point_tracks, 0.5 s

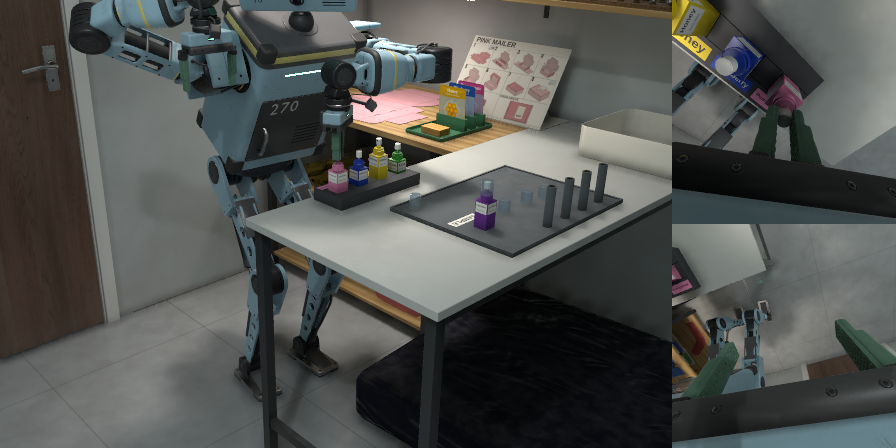R -302 -337 1787, 0 92 39, -80 23 -55, 110. L 5 -181 1941, 0 92 39, -31 37 -88, 15. Base. Camera 736, 0 -92 -40
0: (205.3, 30.8, 1.739)
1: (232.7, 78.5, 1.822)
2: (183.9, 85.6, 1.751)
10: (337.2, 107.9, 1.894)
11: (334.9, 155.2, 1.926)
12: (339.0, 151.3, 1.957)
base: (0.000, 0.000, 0.000)

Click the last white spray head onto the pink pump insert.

0: (205.4, 30.8, 1.738)
1: (232.8, 78.6, 1.821)
2: (184.0, 85.7, 1.750)
10: (337.4, 105.4, 1.891)
11: (335.6, 152.3, 1.927)
12: (338.8, 149.1, 1.951)
